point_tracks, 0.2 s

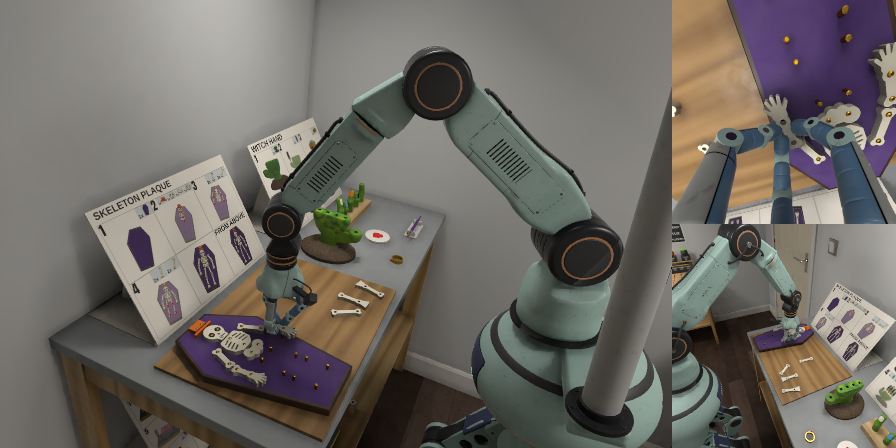R -122 207 941, -11 88 46, -96 3 -27, 7, tips 0 -11 144, 15 8 146, -6 0 145. Base. Camera 695, 11 -88 -47
0: (279.7, 274.0, 0.886)
1: (283.3, 321.0, 0.945)
2: (270.5, 322.1, 0.938)
3: (0.000, -0.011, 0.144)
4: (0.015, 0.008, 0.146)
5: (-0.006, 0.000, 0.145)
base: (0.000, 0.000, 0.000)

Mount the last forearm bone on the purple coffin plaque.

0: (279.9, 274.2, 0.891)
1: (281.7, 322.0, 0.946)
2: (272.2, 322.6, 0.941)
3: (0.000, -0.007, 0.142)
4: (0.004, 0.002, 0.140)
5: (0.005, -0.003, 0.138)
